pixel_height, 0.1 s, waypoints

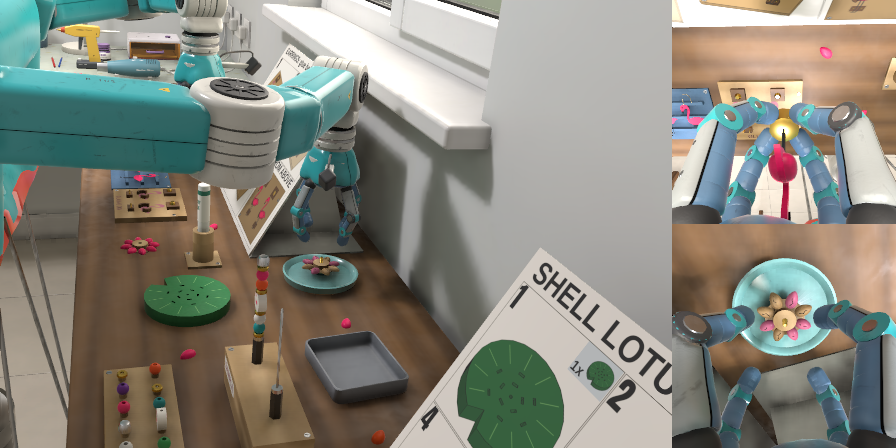R 21 420 966, 0 100 0, -67 0 75, 61, tips 0 -37 123, 37 0 123, 0 37 123, -37 0 123. L -201 347 1182, 0 100 0, 87 0 -49, 16, tips 0 15 123, 15 0 123, 0 -15 123, -15 0 123. Base. Camera 507, 3 39 92, 100 -9 0

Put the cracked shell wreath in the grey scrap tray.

R322240066500501500499t500500500i500500500m500500500r500500500 L199126160499502500485t500492496i490500495m501513494r511500495 B500500500
